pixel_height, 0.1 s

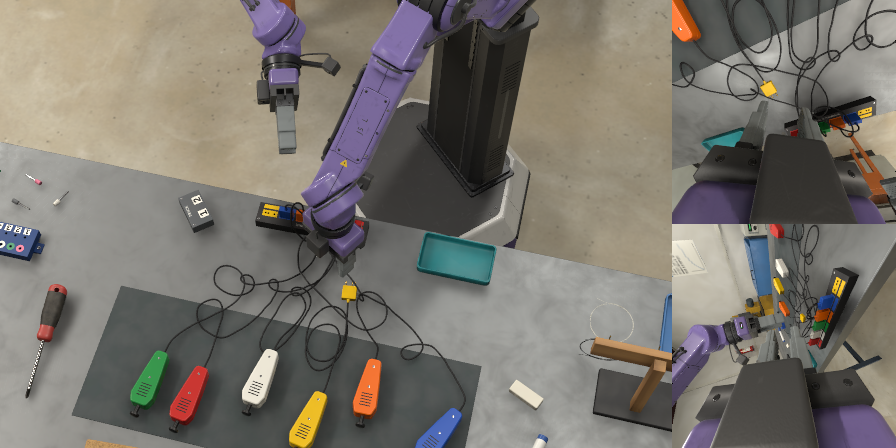R -118 1608 1068, 7 33 -94, -10 94 32, 20. L -38 1654 871, -1 100 1, -70 -1 71, 44. Camera 1755, -2 87 49, 100 2 0

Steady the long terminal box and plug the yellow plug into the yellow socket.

R286144147500499500500 L346281066500451500500
